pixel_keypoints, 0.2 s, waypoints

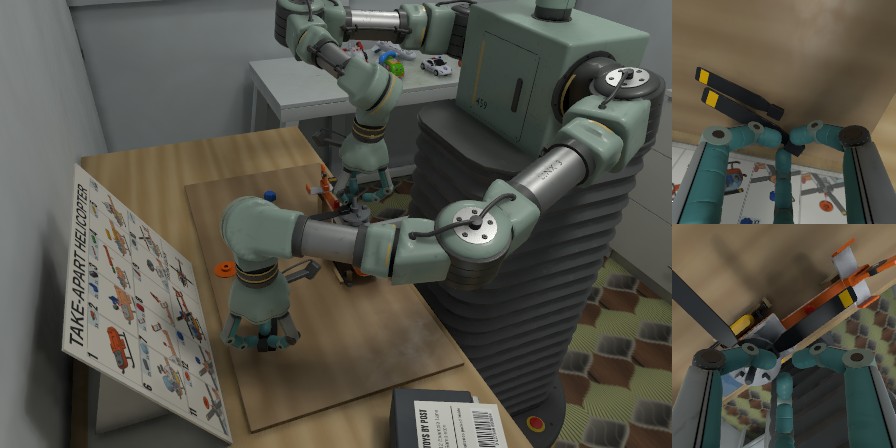R 41 -52 1033, -11 74 66, 72 -40 57, 21, tips 0 -18 131, 16 9 132, -16 10 132. L -116 187 828, -3 77 64, 88 32 -36, 14, tips 0 16 133, 11 -6 131, -15 -9 132. Base. Camera 686, 2 -81 -58

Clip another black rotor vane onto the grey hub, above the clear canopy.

R528388502511468501527456504t500498502i500500500m500500500 L437561523447644521439633521t500497498i500500500m503504497 B500500500
